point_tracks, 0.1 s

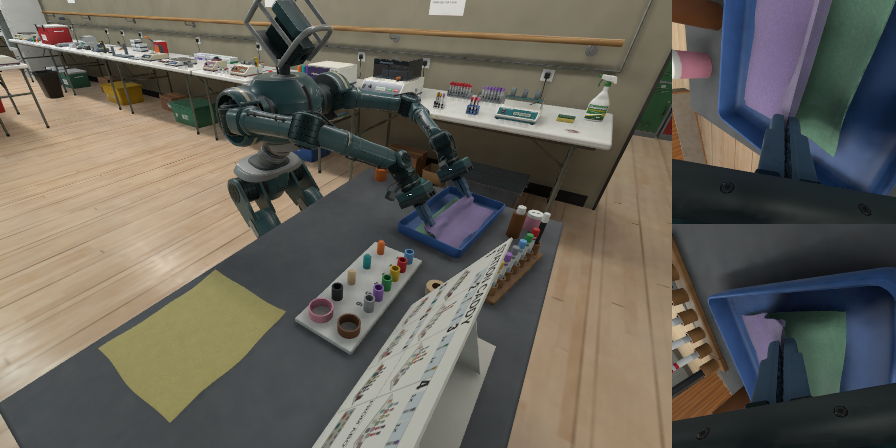R 287 -4 1028, 47 88 7, -58 25 78, 2. L 461 -104 1185, 47 88 6, -57 25 78, 2. Base. Camera 1333, 1 -84 -55
0: (410.8, 187.0, 1.019)
1: (431.6, 220.8, 1.019)
2: (425.8, 222.6, 1.036)
10: (450.3, 163.2, 1.177)
11: (462.7, 194.6, 1.194)
12: (468.3, 192.5, 1.176)
base: (0.000, 0.000, 0.000)

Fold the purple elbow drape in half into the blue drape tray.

0: (407.6, 187.4, 1.027)
1: (428.3, 220.9, 1.027)
2: (422.2, 222.8, 1.045)
10: (447.0, 163.7, 1.186)
11: (459.4, 194.7, 1.203)
12: (464.9, 192.7, 1.185)
